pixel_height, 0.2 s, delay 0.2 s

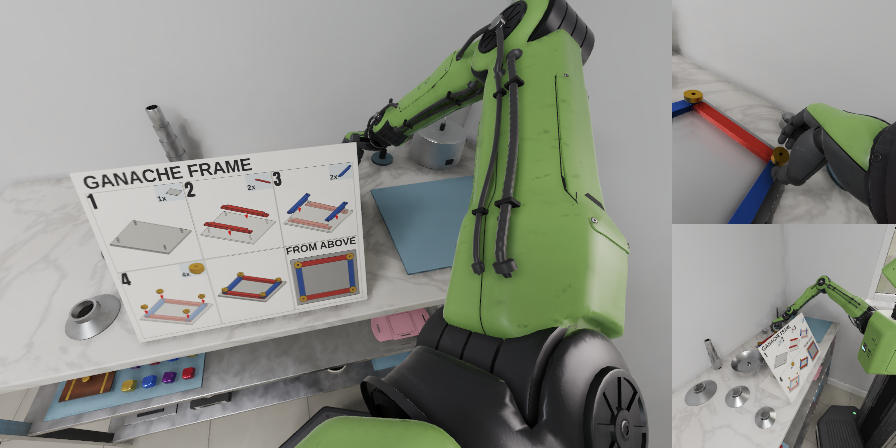R 33 458 640, -24 97 4, -29 -11 95, 35, tips 14 22 124, 24 72 125, 7 72 125, -10 40 66. Base. Head -38 48. Camera 496, 0 74 67, 100 0 0

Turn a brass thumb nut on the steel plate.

R346165037500499500489t501506500i500493500m500493500r500500499 B500500500
